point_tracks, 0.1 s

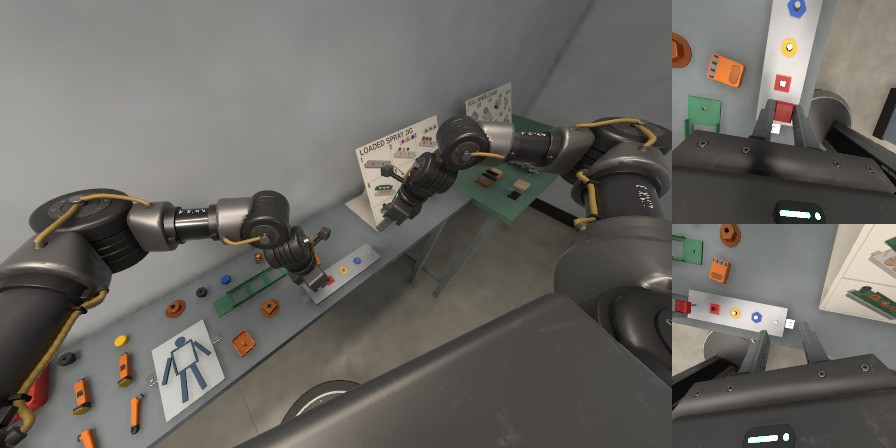R 140 -8 651, -33 49 81, 48 -65 59, 42. L -45 151 616, 25 50 83, 60 59 -54, 25. Base. Camera 630, 0 -67 -74
0: (407.6, 196.2, 0.555)
1: (379.3, 227.4, 0.633)
2: (386.8, 213.7, 0.670)
10: (302.5, 262.2, 0.517)
11: (323.3, 283.9, 0.604)
12: (314.1, 272.0, 0.629)
base: (0.000, 0.000, 0.000)

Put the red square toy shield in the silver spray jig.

0: (407.5, 196.2, 0.555)
1: (379.1, 227.4, 0.633)
2: (386.7, 213.7, 0.670)
10: (313.2, 257.9, 0.544)
11: (328.9, 275.6, 0.639)
12: (324.8, 270.6, 0.649)
